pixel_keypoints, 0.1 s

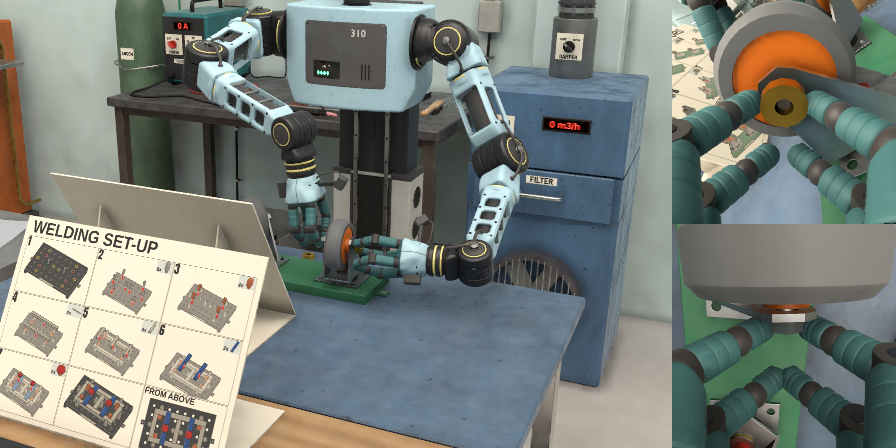R -45 32 1715, 16 95 26, -33 30 -89, 13, tips 18 -13 130, 19 16 130, -19 4 130, -19 -6 130. L 47 62 1675, -96 -5 28, 24 39 89, 23, tips 18 19 131, 19 -20 132, -19 -10 128, -19 10 128. Base. Camera 1495, 1 -95 -33

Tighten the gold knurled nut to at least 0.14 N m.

R466435500478520497475525503t500511496i499484494m500485492r500515493 L584551498522550488522533502t500488496i500517493m500506497r500494497 B500500500
